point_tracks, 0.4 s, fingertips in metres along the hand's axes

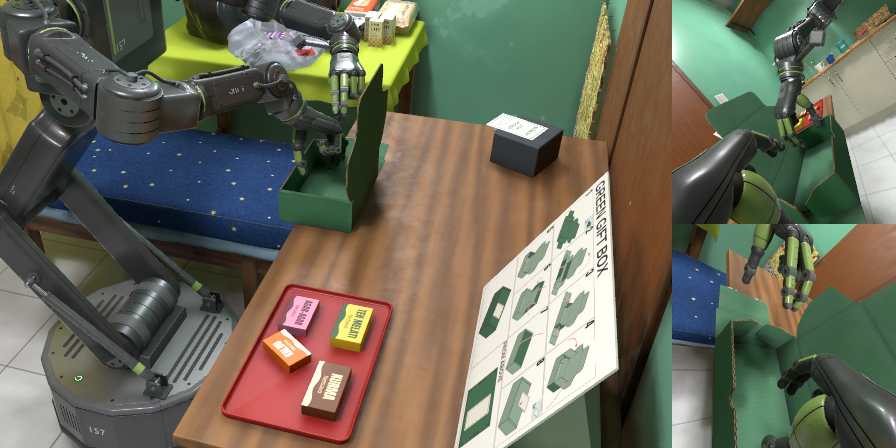R -34 -118 1449, 7 88 47, 81 -32 48, 55, tips 15 12 124, 24 82 125, 7 82 125, -10 40 66, -21 39 59. L 7 -241 1581, 0 100 5, -3 -5 100, 96, tips 15 12 123, 24 -106 124, 6 -107 126, -10 -40 67, -21 -39 60. Base. Camera 1615, 2 -82 -57
0: (313.2, 105.5, 1.393)
1: (302.3, 168.7, 1.431)
2: (333.5, 158.1, 1.468)
3 thumb: (0.015, 0.012, 0.124)
4 index: (0.024, 0.082, 0.125)
5 middle: (0.007, 0.082, 0.125)
6 ring: (-0.010, 0.040, 0.066)
7 little: (-0.021, 0.039, 0.059)
10: (337.9, 55.7, 1.575)
11: (337.1, 114.4, 1.639)
12: (339.0, 108.8, 1.523)
13 thumb: (0.015, 0.012, 0.123)
14 index: (0.024, -0.106, 0.124)
15 middle: (0.006, -0.107, 0.126)
16 ring: (-0.010, -0.040, 0.067)
17 little: (-0.021, -0.039, 0.060)
base: (0.000, 0.000, 0.000)

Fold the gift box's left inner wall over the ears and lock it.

0: (315.9, 136.5, 1.434)
1: (304.9, 197.1, 1.472)
2: (335.4, 186.3, 1.508)
5 middle: (0.006, 0.082, 0.125)
6 ring: (-0.010, 0.041, 0.065)
10: (337.9, 55.7, 1.575)
11: (337.1, 114.4, 1.639)
12: (339.0, 108.9, 1.523)
14 index: (0.024, -0.106, 0.125)
15 middle: (0.007, -0.107, 0.125)
16 ring: (-0.010, -0.041, 0.066)
